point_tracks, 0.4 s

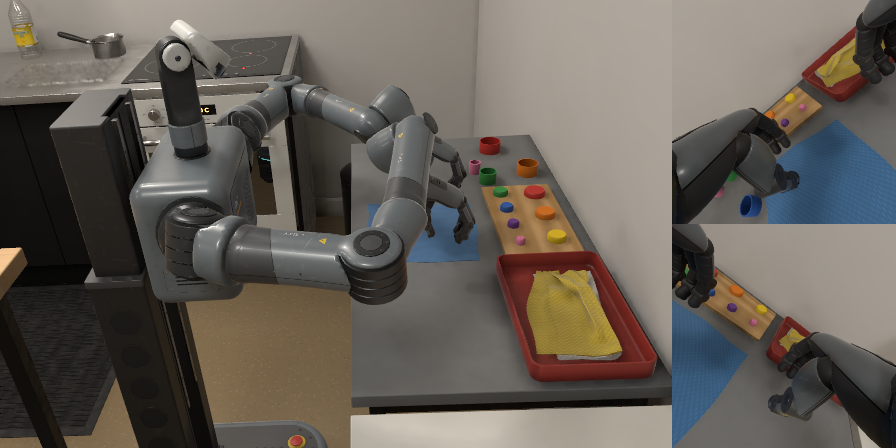R 220 13 1336, 7 85 51, 99 -2 -11, 36, tips 17 20 124, 26 73 125, 6 73 125, -15 73 121. L 236 -82 1493, 7 86 51, -99 2 10, 37, tips 17 -20 123, 26 -73 124, 6 -74 124, -15 -74 121. Base. Camera 829, -7 -86 -51
0: (444.0, 176.6, 1.274)
1: (429.3, 229.6, 1.339)
2: (457.4, 229.0, 1.333)
3: (0.017, 0.020, 0.124)
4: (0.026, 0.073, 0.125)
5: (0.006, 0.073, 0.125)
6: (-0.015, 0.073, 0.121)
10: (439.5, 138.1, 1.432)
11: (426.2, 187.2, 1.496)
12: (451.5, 186.6, 1.490)
13: (0.017, -0.020, 0.123)
14: (0.026, -0.073, 0.124)
15: (0.006, -0.074, 0.124)
16: (-0.015, -0.074, 0.121)
base: (0.000, 0.000, 0.000)

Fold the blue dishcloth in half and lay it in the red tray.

0: (427.1, 172.3, 1.340)
1: (414.2, 223.0, 1.404)
2: (441.1, 222.5, 1.397)
5: (0.006, 0.073, 0.124)
10: (425.9, 136.1, 1.497)
11: (413.6, 183.2, 1.561)
12: (437.8, 182.8, 1.555)
base: (0.000, 0.000, -0.001)
